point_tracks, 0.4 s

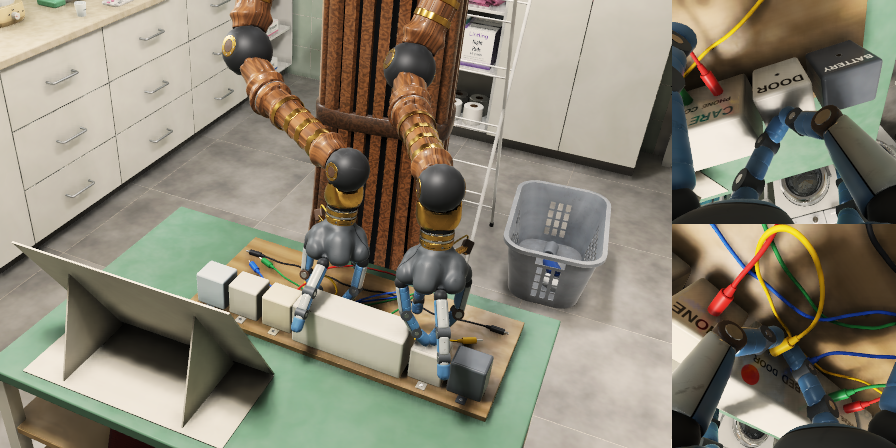R -14 157 1492, -13 91 39, 90 27 -34, 8, tips 0 -14 178, 148 0 155, -2 14 180, -141 0 160. L 169 204 1349, -2 94 35, 100 -1 9, 0, tips 0 6 178, 116 0 177, -1 -6 178, -116 0 177. Camera 1854, 5 -84 -55
0: (335.5, 247.3, 1.446)
1: (321.5, 299.2, 1.497)
2: (334.1, 303.4, 1.488)
3: (0.000, -0.014, 0.178)
4: (0.148, 0.000, 0.155)
5: (-0.002, 0.014, 0.180)
6: (-0.141, 0.000, 0.160)
10: (432.9, 275.1, 1.307)
11: (433.8, 335.4, 1.350)
12: (422.9, 335.7, 1.348)
13: (0.000, 0.006, 0.178)
14: (0.116, 0.000, 0.177)
15: (-0.001, -0.006, 0.178)
16: (-0.116, 0.000, 0.177)

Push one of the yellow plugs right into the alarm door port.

0: (336.9, 245.3, 1.451)
1: (324.7, 297.7, 1.501)
2: (333.7, 300.8, 1.494)
3: (0.000, 0.000, 0.174)
4: (0.143, 0.000, 0.159)
5: (-0.007, 0.001, 0.174)
10: (432.4, 279.6, 1.312)
11: (433.1, 339.4, 1.355)
12: (422.2, 339.6, 1.354)
13: (0.000, -0.022, 0.157)
15: (0.000, 0.033, 0.144)
